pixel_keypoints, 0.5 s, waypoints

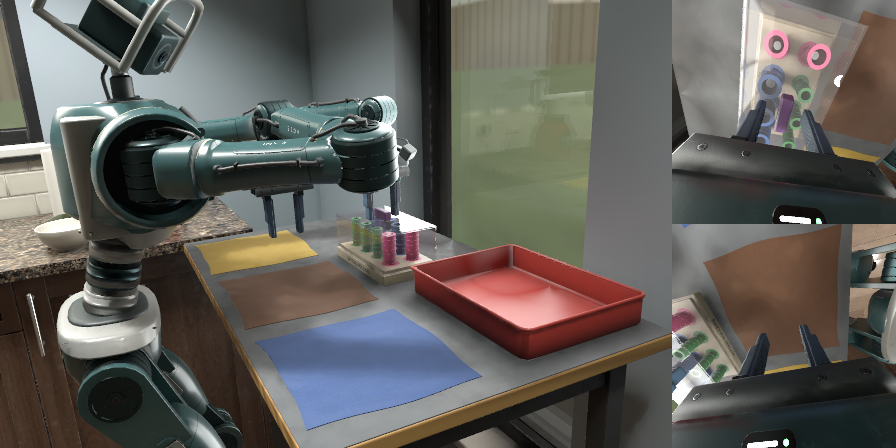R -95 8 1019, 7 96 27, -92 17 -35, 44. L 99 -26 1132, 7 96 26, -92 16 -37, 50. Base. Camera 406, -6 -96 -27

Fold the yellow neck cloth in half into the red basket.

R442391503465480503431487504 L530347496518435497547429496 B500500500
